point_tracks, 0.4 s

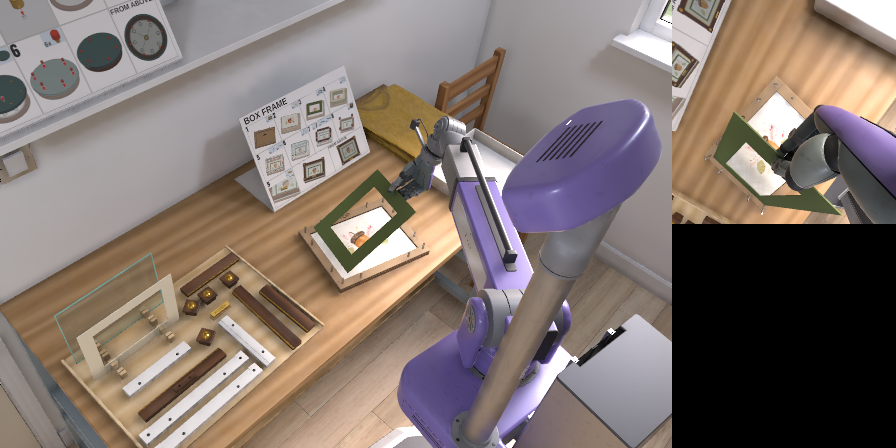R 157 -94 1756, -80 61 4, 28 31 91, 0, tips 15 42 122, 21 53 121, 6 52 123, -12 49 119, -27 50 106. Base. Camera 1390, 6 -68 -73
0: (426.5, 162.5, 1.752)
1: (391.0, 187.6, 1.747)
2: (392.5, 190.2, 1.765)
3: (0.015, 0.042, 0.122)
4: (0.021, 0.053, 0.121)
5: (0.006, 0.052, 0.123)
6: (-0.012, 0.049, 0.119)
7: (-0.027, 0.050, 0.106)
base: (0.000, 0.000, 0.000)

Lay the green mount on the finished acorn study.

0: (424.3, 167.6, 1.762)
1: (388.9, 192.5, 1.757)
2: (390.4, 195.1, 1.775)
3: (0.018, 0.077, 0.100)
4: (0.019, 0.032, 0.111)
5: (0.005, 0.039, 0.116)
6: (-0.012, 0.048, 0.118)
